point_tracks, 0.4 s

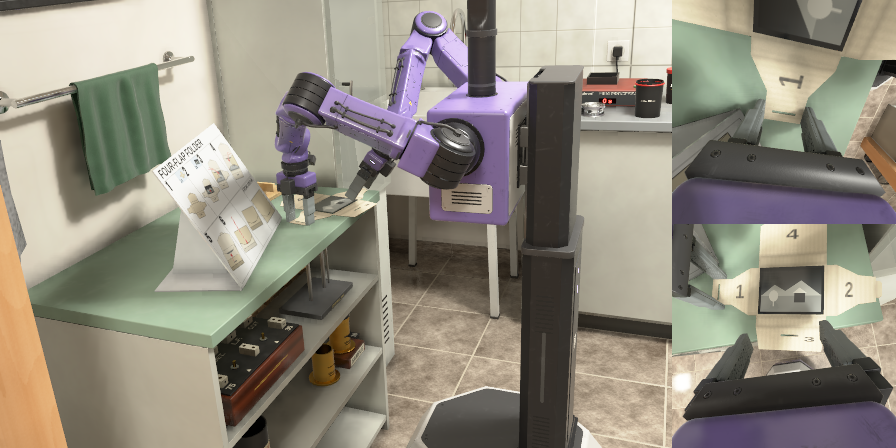R 61 -94 1844, -46 72 52, 41 -35 84, 94. L -92 -16 1809, 8 93 35, 82 14 -56, 51. Base. Camera 626, -8 -93 -35
0: (380.7, 152.0, 1.782)
1: (349.9, 194.2, 1.796)
2: (366.4, 180.9, 1.892)
10: (294.7, 172.4, 1.767)
11: (310.2, 218.9, 1.789)
12: (288.4, 215.1, 1.829)
base: (0.000, 0.000, 0.000)

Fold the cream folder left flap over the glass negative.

0: (380.6, 152.1, 1.782)
1: (349.8, 194.2, 1.796)
2: (366.3, 181.0, 1.892)
10: (295.2, 175.3, 1.746)
11: (310.6, 222.0, 1.771)
12: (289.0, 218.7, 1.806)
